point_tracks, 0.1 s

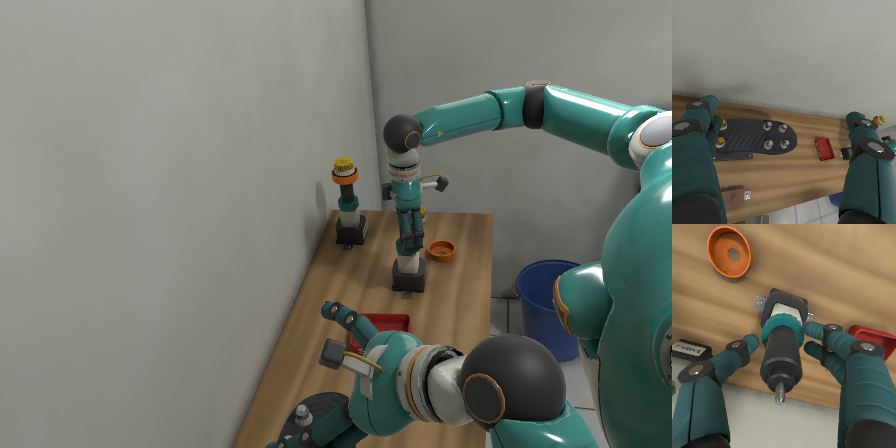R 147 27 1263, 11 82 56, 14 55 -82, 46, tips 0 -35 145, 12 28 147, -12 29 147. L -25 154 612, -63 17 75, 29 -85 44, 126, tips 0 75 145, 12 -74 147, -12 -74 147. Base. Camera 1650, -11 -83 -55
0: (404.3, 186.2, 1.195)
1: (403.0, 227.4, 1.290)
2: (410.7, 245.6, 1.235)
3: (0.000, -0.035, 0.145)
4: (0.012, 0.028, 0.147)
5: (-0.012, 0.029, 0.147)
10: (395.8, 381.3, 0.522)
11: (331.4, 311.4, 0.644)
12: (286.3, 453.6, 0.581)
13: (0.000, 0.075, 0.145)
14: (0.012, -0.074, 0.147)
15: (-0.012, -0.074, 0.147)
base: (0.000, 0.000, 0.000)

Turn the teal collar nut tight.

0: (407.2, 176.6, 1.184)
1: (397.3, 216.2, 1.287)
2: (418.3, 238.8, 1.219)
3: (0.000, -0.046, 0.145)
4: (0.012, 0.043, 0.147)
5: (-0.012, 0.044, 0.147)
10: (395.8, 381.4, 0.522)
11: (331.4, 311.5, 0.644)
12: (286.3, 453.7, 0.581)
